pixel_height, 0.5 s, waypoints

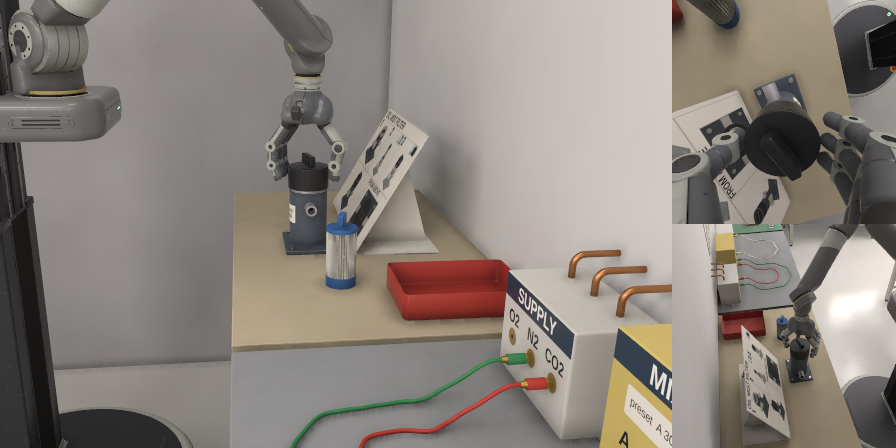R -57 333 1457, 0 100 0, -96 0 28, 97, tips 0 -62 176, 30 59 178, 0 59 178, -30 59 178. Base. Camera 508, 1 30 95, 100 -2 0

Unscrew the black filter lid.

R307168177500617500499t500500500i500501500m500500500r500500500 B500500500
